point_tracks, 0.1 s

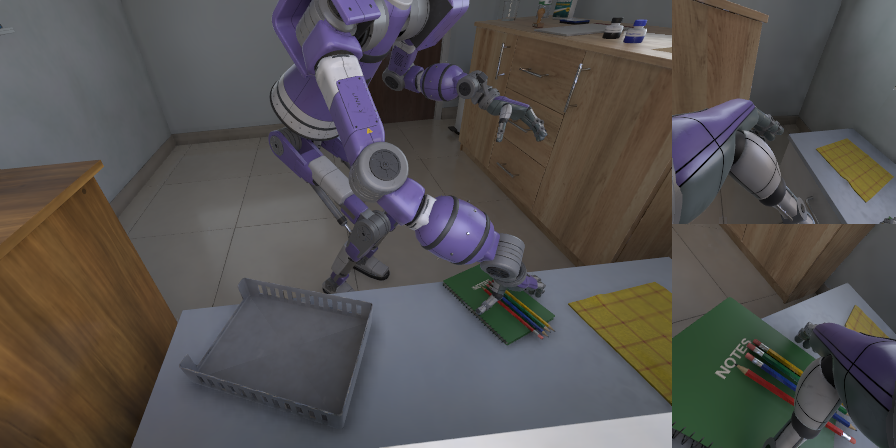R 404 191 785, -1 83 55, 89 -24 38, 96, tips 15 -36 106, 20 129 107, 3 131 108, -13 131 104. L 529 -252 930, 5 97 -24, -99 8 12, 96, tips 15 12 123, 21 -106 124, 4 -106 125, -13 -107 122. Camera 657, -7 -80 -59
0: (518.2, 264.2, 0.719)
1: (484.9, 310.3, 0.763)
2: (518.2, 294.2, 0.808)
3: (0.015, -0.036, 0.106)
4: (0.020, 0.129, 0.107)
5: (0.003, 0.131, 0.108)
6: (-0.013, 0.131, 0.104)
10: (512.5, 98.2, 0.959)
11: (498.5, 137.2, 0.937)
12: (541.4, 132.9, 0.923)
13: (0.015, 0.012, 0.123)
14: (0.021, -0.106, 0.124)
15: (0.004, -0.106, 0.125)
16: (-0.013, -0.107, 0.122)

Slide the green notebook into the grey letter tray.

0: (518.0, 267.4, 0.724)
1: (484.0, 312.9, 0.766)
2: (517.5, 298.0, 0.811)
4: (0.021, 0.129, 0.107)
5: (0.004, 0.131, 0.108)
10: (512.5, 98.3, 0.959)
11: (498.5, 137.3, 0.937)
12: (541.3, 133.0, 0.924)
